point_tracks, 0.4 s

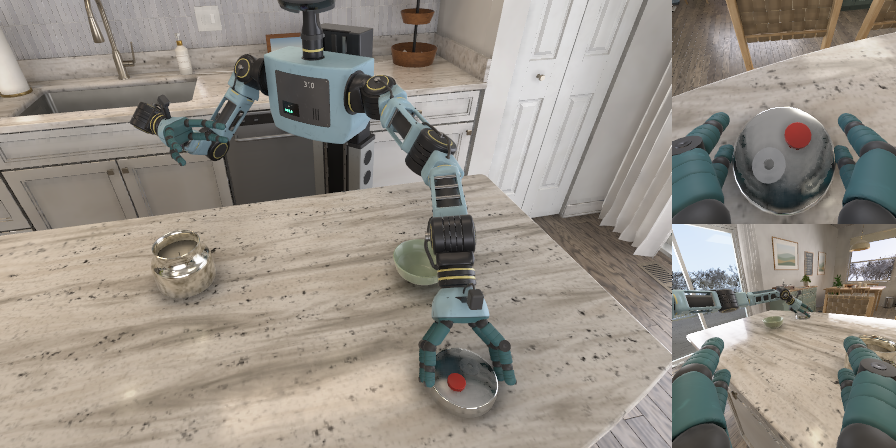R -329 -196 956, 81 39 -43, -59 54 -61, 112, tips 19 -66 131, 19 66 131, -19 66 131, -19 -66 131. L 200 234 606, 2 97 -23, -100 2 1, 104, tips 19 60 131, 19 -61 131, -19 -61 131, -19 61 131. Camera 592, -2 -80 -60
0: (169.5, 128.3, 1.008)
1: (221.0, 131.9, 0.996)
2: (178.1, 154.2, 0.916)
3: (0.019, -0.066, 0.131)
4: (0.019, 0.066, 0.131)
5: (-0.019, 0.066, 0.131)
6: (-0.019, -0.066, 0.131)
10: (457.1, 295.2, 0.633)
11: (424.0, 374.9, 0.606)
12: (504.6, 373.1, 0.605)
13: (0.019, 0.060, 0.131)
14: (0.019, -0.061, 0.131)
15: (-0.019, -0.061, 0.131)
16: (-0.019, 0.061, 0.131)

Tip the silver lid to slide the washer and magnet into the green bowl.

0: (169.5, 128.4, 1.008)
1: (220.9, 132.0, 0.997)
2: (178.0, 154.2, 0.916)
10: (457.1, 295.3, 0.633)
11: (431.5, 374.8, 0.606)
12: (497.3, 373.3, 0.605)
13: (0.019, 0.049, 0.133)
14: (0.019, -0.043, 0.133)
15: (-0.019, -0.044, 0.134)
16: (-0.019, 0.044, 0.134)
